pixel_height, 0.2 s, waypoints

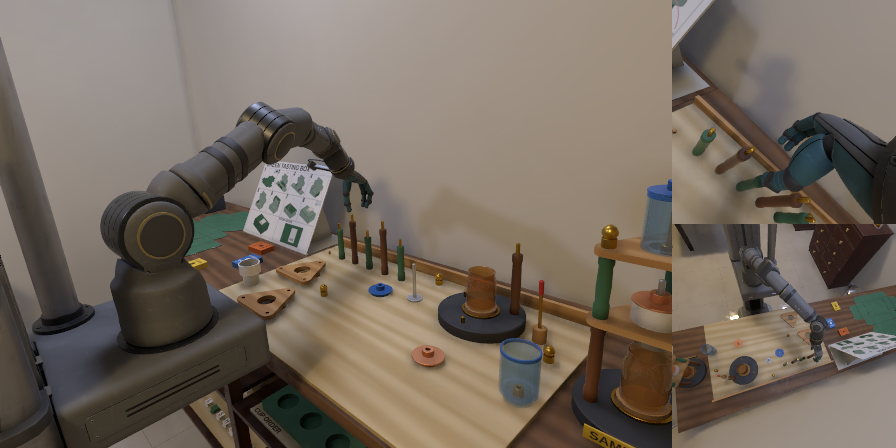R 35 300 1123, -1 100 1, 77 0 64, 43, tips 13 11 105, 18 67 105, 4 67 105. Base. Camera 492, -2 30 95, 100 8 0

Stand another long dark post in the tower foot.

R353205191499496499499t500501500i500500500 B500500500
